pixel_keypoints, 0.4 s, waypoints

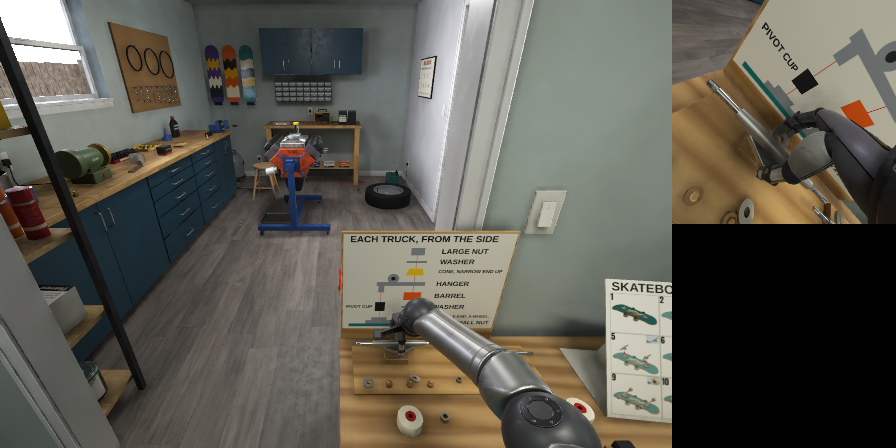R 159 301 777, 0 90 43, 0 -43 90, 56, tips 13 6 105, 20 74 106, 5 74 105, -9 35 49. Base. Head 0 25. Camera 675, 0 -90 -43

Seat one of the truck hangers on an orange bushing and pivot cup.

R574629443568702454568672440t501521498i499488500m500490499r500501498 B500500500
